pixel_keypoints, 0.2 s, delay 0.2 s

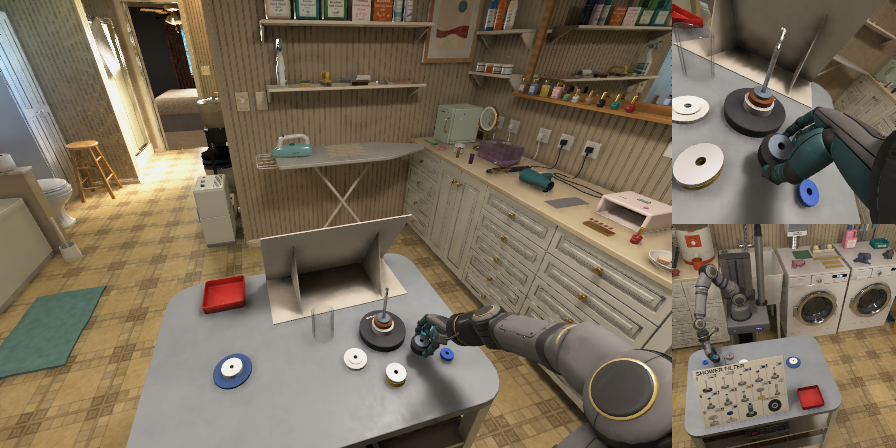R 208 290 730, -34 83 45, -10 -51 86, 27, tips 12 12 104, 13 66 105, 5 37 56. Base. Camera 1537, 0 -86 -51

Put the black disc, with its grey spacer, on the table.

R607642524584700532581682514t500505499i500496500m500500501
